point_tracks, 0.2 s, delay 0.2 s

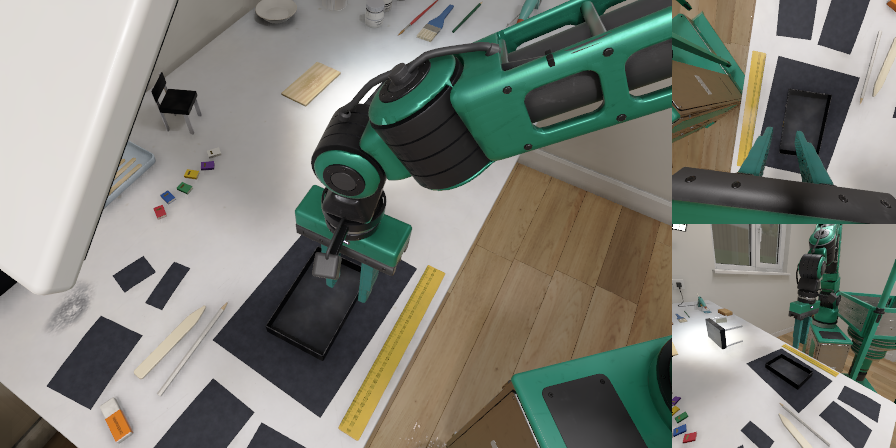R 19 86 661, 0 56 83, -88 -39 26, 40. Camera 716, 0 -56 -83
0: (350.7, 238.2, 0.562)
1: (367.0, 292.1, 0.653)
2: (329.8, 274.3, 0.669)

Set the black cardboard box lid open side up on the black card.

done
